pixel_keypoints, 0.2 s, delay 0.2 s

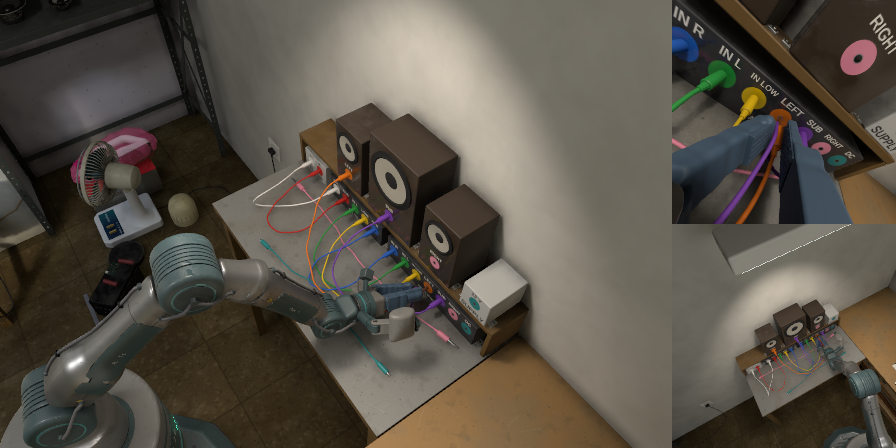R 190 166 1285, 87 -14 47, 49 30 -82, 12. Base. Camera 1167, -3 -62 -78

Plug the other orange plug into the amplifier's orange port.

R539613502578596499583601506 B500500500
